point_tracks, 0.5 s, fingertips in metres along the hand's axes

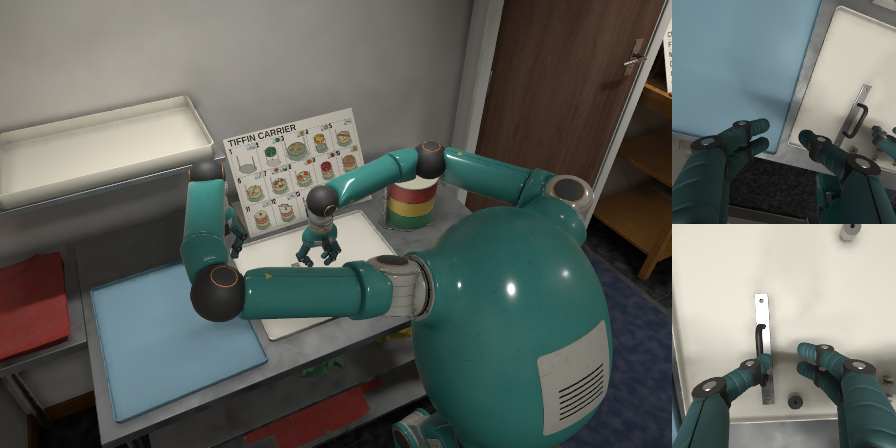R -48 95 1361, -7 63 77, 91 -28 31, 26, tips 0 -21 145, 12 23 146, -12 21 146. L -257 79 1201, 1 76 65, 78 -42 47, 31, tips 0 25 145, 12 -24 146, -12 -24 147. Base. Camera 1844, -1 -76 -65
0: (318.9, 231.0, 1.268)
1: (308.7, 261.8, 1.354)
2: (324.7, 256.6, 1.368)
3 thumb: (0.000, -0.021, 0.145)
4 index: (0.012, 0.023, 0.146)
5 middle: (-0.012, 0.021, 0.146)
10: (215.6, 217.6, 1.123)
11: (233.7, 252.1, 1.213)
12: (214.4, 262.1, 1.189)
13 thumb: (0.000, 0.025, 0.145)
14 index: (0.012, -0.024, 0.146)
15 middle: (-0.012, -0.024, 0.147)
base: (0.000, 0.000, 0.000)

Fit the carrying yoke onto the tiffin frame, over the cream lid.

0: (305.9, 238.4, 1.261)
1: (295.6, 268.4, 1.347)
2: (312.1, 263.0, 1.362)
3 thumb: (0.000, -0.023, 0.146)
4 index: (0.012, 0.022, 0.146)
5 middle: (-0.012, 0.021, 0.147)
10: (198.5, 226.2, 1.105)
11: (218.0, 260.8, 1.195)
12: (198.1, 271.2, 1.170)
13 thumb: (0.000, 0.024, 0.145)
14 index: (0.012, -0.023, 0.146)
